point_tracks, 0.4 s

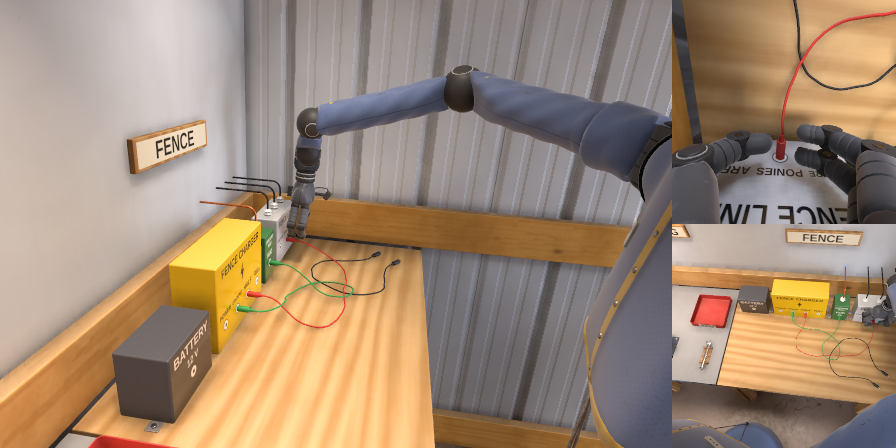R -118 33 1412, -13 94 33, -13 31 -94, 26, tips 0 -25 159, 15 24 160, -15 24 160. Base. Camera 595, 5 -94 -34
0: (302.0, 197.5, 1.372)
1: (299.5, 231.1, 1.434)
2: (296.5, 236.0, 1.390)
3: (0.000, -0.025, 0.159)
4: (0.015, 0.024, 0.160)
5: (-0.015, 0.024, 0.160)
base: (0.000, 0.000, 0.000)

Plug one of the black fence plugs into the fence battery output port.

0: (326.7, 190.6, 1.353)
1: (325.5, 225.1, 1.414)
2: (318.4, 229.0, 1.375)
4: (0.015, 0.023, 0.160)
